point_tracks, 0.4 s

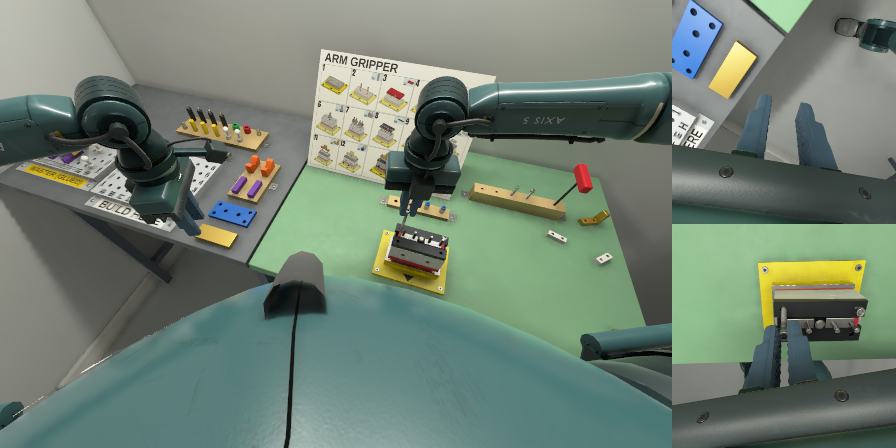R 140 -29 516, 2 57 82, 99 9 -8, 8. L -249 -4 468, 0 58 82, 11 81 -57, 24. Base. Head -6 55. Camera 562, 0 -57 -82
0: (423.0, 160.4, 0.418)
1: (399.9, 207.2, 0.517)
2: (414.7, 208.4, 0.515)
10: (156.1, 170.6, 0.370)
11: (191.0, 231.2, 0.456)
12: (195.7, 210.9, 0.481)
base: (0.000, 0.000, 0.000)
head: (-0.108, 0.958)

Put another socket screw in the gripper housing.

0: (421.7, 162.8, 0.424)
1: (401.3, 208.9, 0.523)
2: (411.7, 209.7, 0.521)
head: (-0.108, 0.957)
